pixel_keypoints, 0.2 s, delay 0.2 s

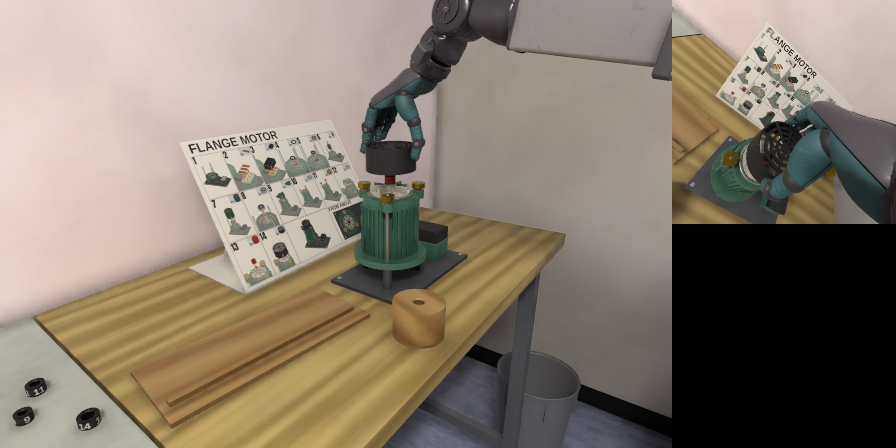R 95 -128 743, 4 94 33, -76 -19 62, 82, tips 15 1 123, 22 100 120, 4 97 123, -13 95 120, -28 94 102. Base. Camera 1194, -4 -94 -33

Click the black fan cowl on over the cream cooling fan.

R554292508574403513533396500t501529498i499487503m501485500r500500500l500500500 B500500500
